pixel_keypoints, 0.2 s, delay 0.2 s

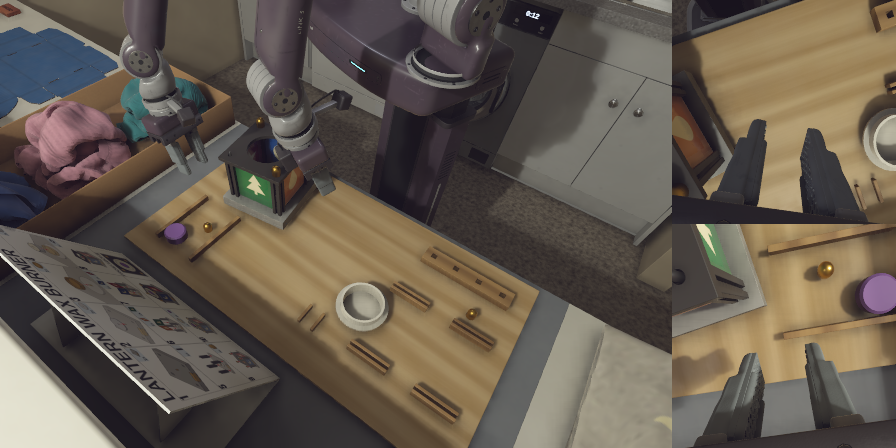R -299 -129 859, 15 72 67, -58 62 -53, 34. L -25 -79 750, 26 48 84, 41 73 -55, 30. Base. Camera 720, 6 -63 -78

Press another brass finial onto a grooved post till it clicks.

R341402486377465480358488479 L523429491544502489530470494 B500500500
